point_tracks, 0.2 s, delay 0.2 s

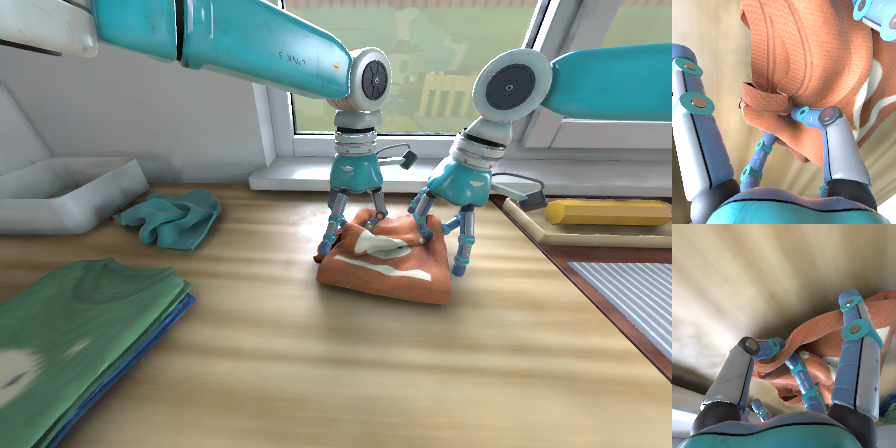R 157 17 393, -18 80 58, -97 -4 -25, 0, tips 0 -8 122, 76 0 122, 0 6 118, -76 0 122. L 33 4 413, 4 87 48, 85 23 -48, 24, tips 0 20 123, 96 0 108, 0 -18 123, -93 0 111. Base. Head 0 35. Camera 267, 0 -82 -58
0: (467.1, 164.9, 0.324)
1: (436.2, 233.8, 0.395)
2: (425.5, 233.5, 0.390)
3: (0.000, -0.008, 0.122)
4: (0.076, 0.000, 0.122)
5: (0.000, 0.006, 0.118)
6: (-0.076, 0.000, 0.122)
10: (354.6, 154.8, 0.355)
11: (366.1, 228.6, 0.402)
12: (343.3, 222.6, 0.423)
13: (0.000, 0.020, 0.123)
14: (0.096, 0.000, 0.108)
15: (0.000, -0.018, 0.123)
16: (-0.093, 0.000, 0.111)
base: (0.000, 0.000, 0.000)
head: (0.002, 0.612)

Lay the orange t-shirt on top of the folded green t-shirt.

0: (467.1, 164.9, 0.324)
1: (436.2, 233.8, 0.395)
2: (425.6, 233.5, 0.390)
3: (0.000, 0.010, 0.109)
5: (0.000, -0.015, 0.104)
10: (352.9, 155.0, 0.356)
11: (366.9, 229.1, 0.402)
12: (339.8, 221.9, 0.427)
13: (0.000, 0.025, 0.123)
15: (0.000, -0.022, 0.123)
16: (-0.095, 0.000, 0.110)
head: (0.002, 0.614)
